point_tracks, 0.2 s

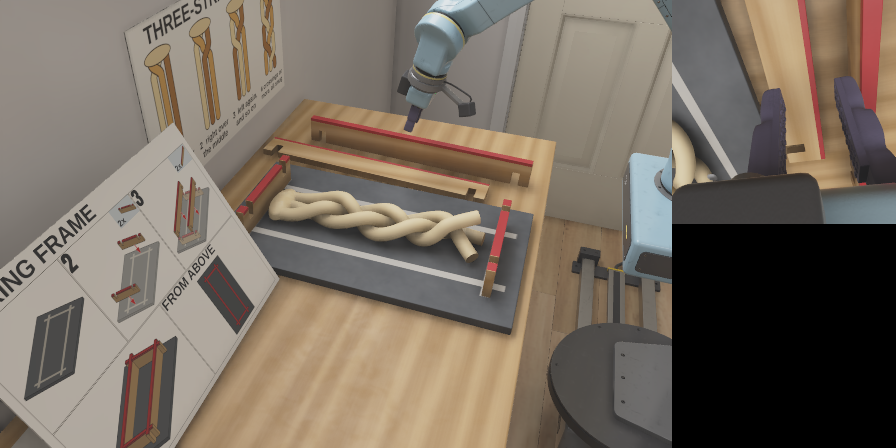R 142 -191 1157, -22 71 67, 39 -57 72, 30. Base. Camera 687, 0 -79 -62
0: (429.7, 67.6, 1.076)
1: (405.6, 128.9, 1.139)
2: (413.4, 117.0, 1.175)
base: (0.000, 0.000, 0.000)

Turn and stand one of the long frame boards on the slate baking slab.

0: (430.3, 67.8, 1.076)
1: (405.8, 128.9, 1.139)
2: (413.6, 117.0, 1.175)
